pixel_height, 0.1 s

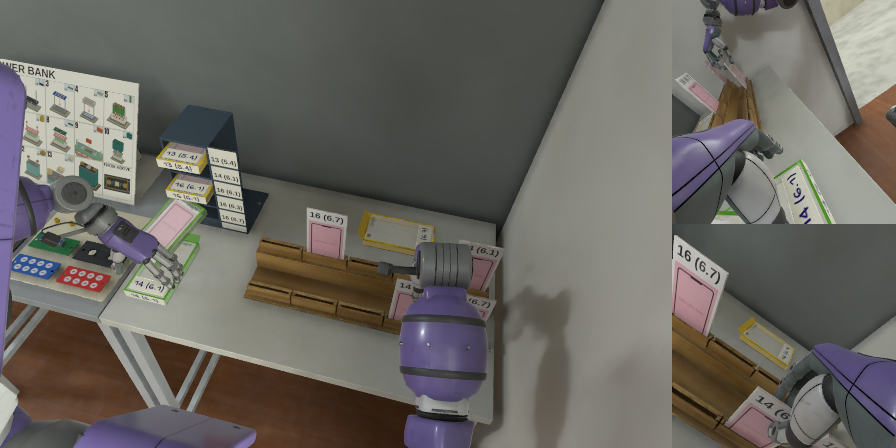R 185 705 513, 0 100 0, 24 0 97, 23, tips 15 28 124, 23 66 125, 6 66 125, -10 40 66. L -363 803 593, 3 100 -1, -97 3 24, 96, tips 15 16 121, 21 -107 124, 4 -110 123, -13 -110 120. Base. Camera 857, 3 72 69, 100 -5 0

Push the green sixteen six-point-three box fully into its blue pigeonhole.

R417286152500500500501t500500500i500500500m500499500r500500500 L143272064502502499500t500500500i500497498r500500500 B500500500
